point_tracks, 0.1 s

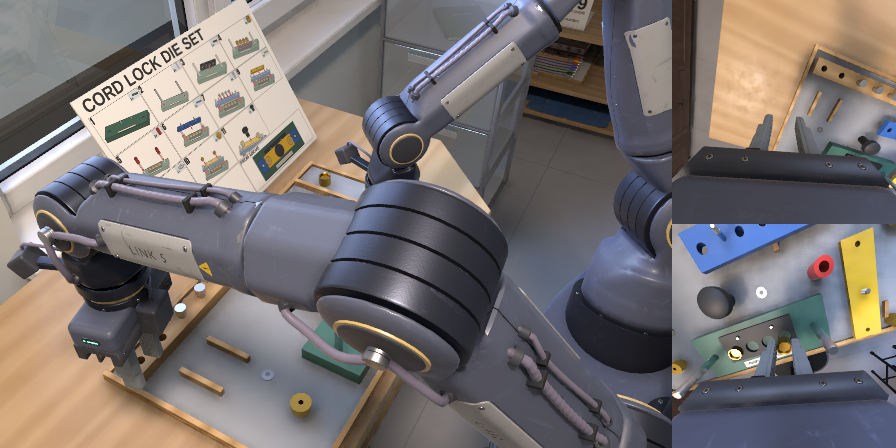R 72 53 927, 0 74 67, 69 -49 54, 21. L -211 151 698, 0 74 67, 25 -65 72, 32. Base. Camera 740, 0 -74 -67
0: (389.6, 196.2, 0.846)
1: (375.6, 267.2, 0.916)
2: (393.7, 252.6, 0.938)
10: (116.7, 287.0, 0.618)
11: (152.6, 342.8, 0.716)
12: (130.5, 381.1, 0.679)
base: (0.000, 0.000, 0.000)

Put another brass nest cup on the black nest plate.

0: (389.7, 197.3, 0.849)
1: (380.2, 264.3, 0.924)
2: (389.3, 257.0, 0.935)
10: (116.8, 286.8, 0.618)
11: (152.7, 342.8, 0.717)
12: (130.6, 381.0, 0.679)
